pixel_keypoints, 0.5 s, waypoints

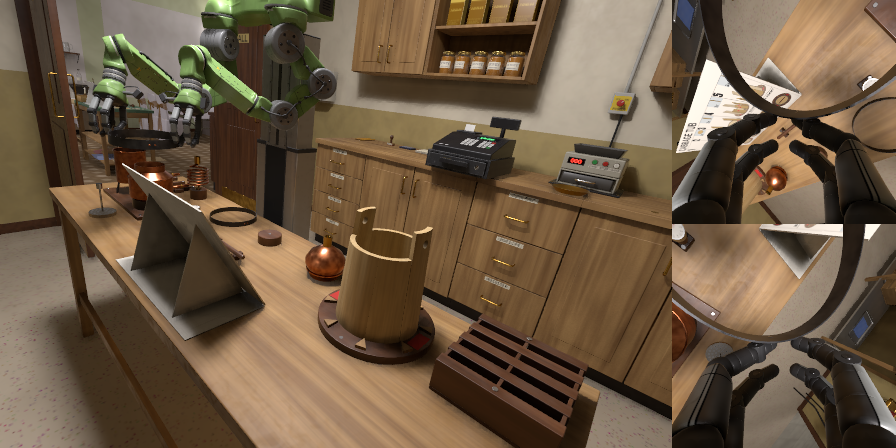R -684 -276 1017, -11 99 -7, 3 -6 -100, 14, tips 18 -15 146, 18 16 146, -18 14 147, -18 -14 146. L -451 -248 1022, -10 99 -6, -2 6 100, 15, tips 18 15 147, 18 -16 147, -18 -14 146, -18 14 146. Base. Camera 484, 11 -93 -35

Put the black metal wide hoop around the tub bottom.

R259291505251350504243345515t502502500i500498500m500501500r500500500 L312303420302366416297362430t502497498i500502500m500500500r500500500 B500500500
